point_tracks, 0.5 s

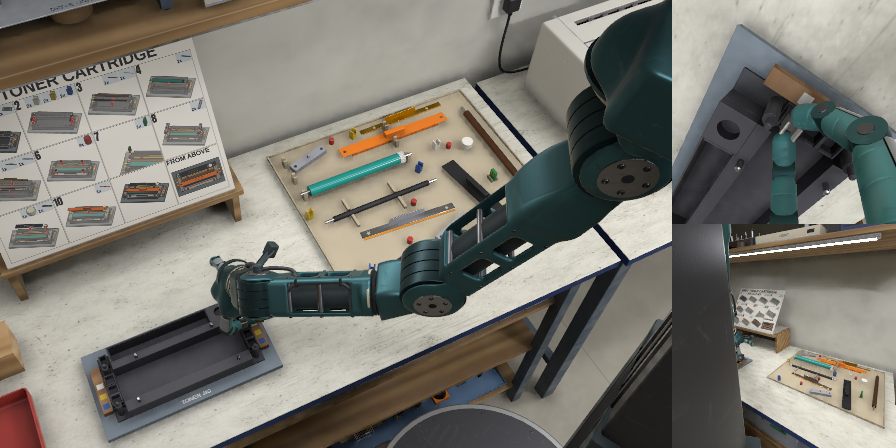R -170 169 1362, -9 51 86, 48 78 -41, 81, tips 0 -116 131, 13 8 153, -13 7 152. Base. Camera 1252, 3 -60 -80
0: (239.9, 287.6, 1.259)
1: (229.0, 293.8, 1.382)
2: (253.0, 340.0, 1.341)
3: (0.000, -0.116, 0.131)
4: (0.013, 0.008, 0.153)
5: (-0.013, 0.007, 0.152)
base: (0.000, 0.000, 0.000)

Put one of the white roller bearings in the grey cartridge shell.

0: (238.6, 288.7, 1.258)
1: (231.0, 297.9, 1.379)
2: (251.4, 336.7, 1.344)
4: (0.007, 0.005, 0.150)
5: (-0.012, 0.006, 0.153)
